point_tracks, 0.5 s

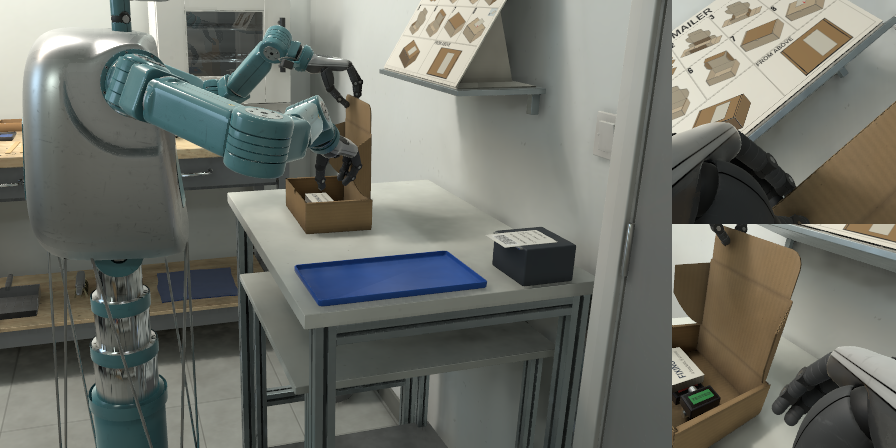R -7 -92 1517, -15 74 66, 79 -30 53, 38, tips 15 20 124, 21 73 126, 4 74 125. L 37 -301 1747, 43 87 25, -89 45 -1, 9, tips 15 -32 124, 21 -56 126, 4 -56 126. Base. Camera 1442, 1 -95 -30
0: (341.0, 132.4, 1.438)
1: (320.7, 183.0, 1.502)
2: (342.7, 175.6, 1.532)
3: (0.015, 0.020, 0.124)
4: (0.021, 0.073, 0.126)
5: (0.004, 0.074, 0.125)
10: (328.5, 52.8, 1.718)
11: (344.9, 101.3, 1.747)
12: (355.4, 96.0, 1.747)
13: (0.015, -0.032, 0.124)
14: (0.021, -0.056, 0.126)
15: (0.004, -0.056, 0.126)
base: (0.000, 0.000, 0.000)

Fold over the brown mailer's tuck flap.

0: (341.0, 132.4, 1.438)
1: (320.7, 183.1, 1.502)
2: (342.8, 175.5, 1.532)
3: (0.015, 0.021, 0.125)
5: (0.004, 0.073, 0.126)
10: (316.3, 58.3, 1.715)
11: (341.9, 102.2, 1.745)
12: (348.7, 97.2, 1.744)
13: (0.016, -0.044, 0.122)
14: (0.020, -0.044, 0.123)
15: (0.004, -0.048, 0.124)
